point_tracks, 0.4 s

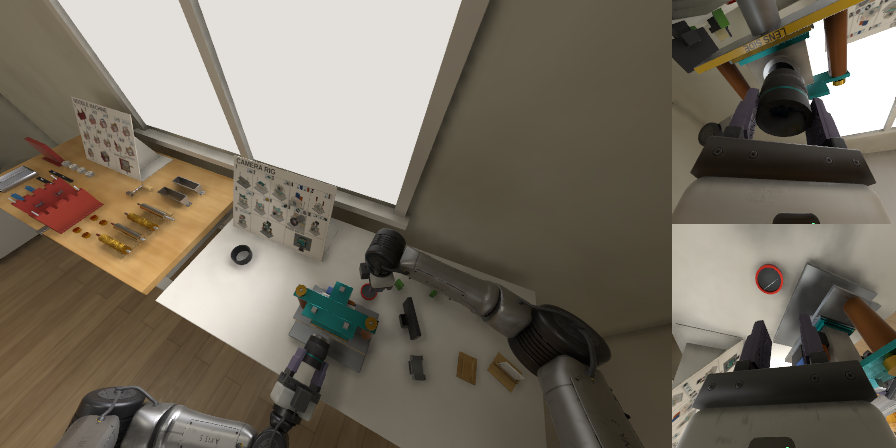R 110 163 638, 0 60 80, 10 79 -60, 37. L -61 337 555, 42 -72 55, -77 -61 -19, 57. Base. Camera 779, 0 -60 -80
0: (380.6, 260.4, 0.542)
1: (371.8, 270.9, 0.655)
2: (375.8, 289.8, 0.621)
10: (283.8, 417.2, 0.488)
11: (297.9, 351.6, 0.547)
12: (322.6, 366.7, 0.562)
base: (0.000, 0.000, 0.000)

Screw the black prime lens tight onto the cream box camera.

0: (380.4, 260.3, 0.542)
1: (371.6, 270.8, 0.655)
2: (375.6, 289.7, 0.621)
10: (291.7, 406.7, 0.499)
11: (306.2, 344.4, 0.558)
12: (327.3, 357.4, 0.571)
